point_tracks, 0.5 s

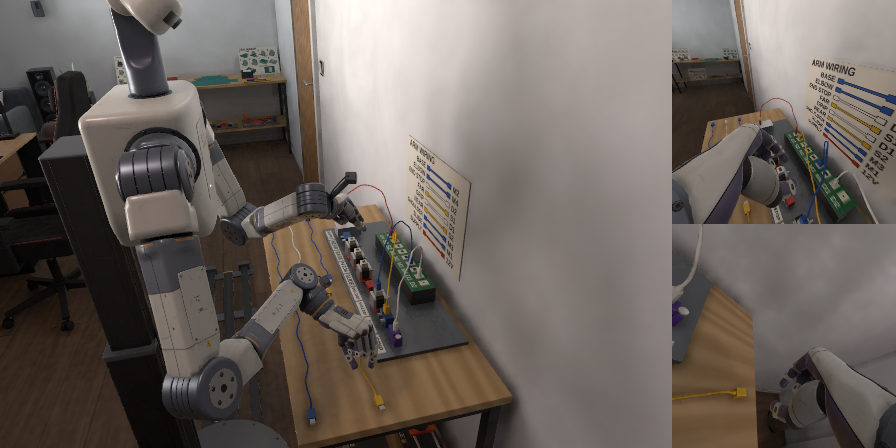R 58 303 967, 21 98 8, 92 -16 -37, 11, tips 15 28 125, 15 65 125, 6 43 74, -10 40 66, -21 39 60. L 68 -3 1190, 64 59 49, 12 55 -82, 13, tips 15 -27 124, 15 -66 125, 6 -44 74, -10 -40 66, -22 -39 59. Base. Camera 850, -4 -88 -48
0: (350.2, 308.9, 0.957)
1: (354.7, 362.0, 0.973)
2: (368.1, 361.3, 0.961)
3: (0.015, 0.028, 0.125)
4: (0.015, 0.065, 0.125)
5: (0.006, 0.043, 0.074)
6: (-0.010, 0.040, 0.066)
7: (-0.021, 0.039, 0.060)
10: (331.5, 193.8, 1.132)
11: (361.2, 225.1, 1.177)
12: (359.2, 218.4, 1.204)
13: (0.015, -0.027, 0.124)
14: (0.015, -0.066, 0.125)
15: (0.006, -0.044, 0.074)
16: (-0.010, -0.040, 0.066)
17: (-0.022, -0.039, 0.059)
base: (0.000, 0.000, 0.000)

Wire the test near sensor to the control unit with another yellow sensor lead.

0: (355.2, 313.1, 0.973)
1: (358.2, 367.5, 0.976)
2: (371.8, 366.2, 0.968)
4: (0.014, 0.065, 0.125)
5: (0.006, 0.044, 0.074)
10: (321.9, 192.6, 1.143)
11: (341.3, 228.6, 1.200)
12: (343.0, 220.1, 1.224)
14: (0.015, -0.067, 0.125)
17: (-0.021, -0.039, 0.059)
